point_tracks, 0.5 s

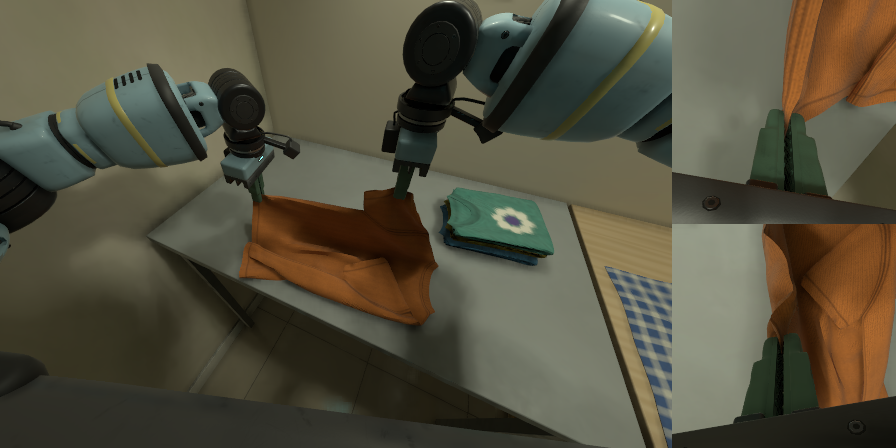R 115 -61 400, 0 65 76, -27 73 -63, 3. L -179 -67 515, -11 62 78, -27 73 -62, 3. Base. Head 6 49. Camera 1256, 0 -66 -75
0: (418.6, 122.2, 0.309)
1: (400.3, 185.0, 0.407)
2: (399.1, 193.1, 0.393)
10: (246.9, 148.1, 0.422)
11: (254.7, 197.3, 0.508)
12: (259.6, 190.8, 0.522)
base: (0.000, 0.000, 0.000)
head: (0.100, 0.851)

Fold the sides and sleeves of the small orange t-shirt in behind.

0: (422.6, 88.5, 0.244)
1: (399.8, 173.8, 0.341)
2: (397.8, 183.6, 0.325)
10: (223.4, 126.6, 0.366)
11: (234.9, 187.1, 0.449)
12: (242.2, 179.6, 0.465)
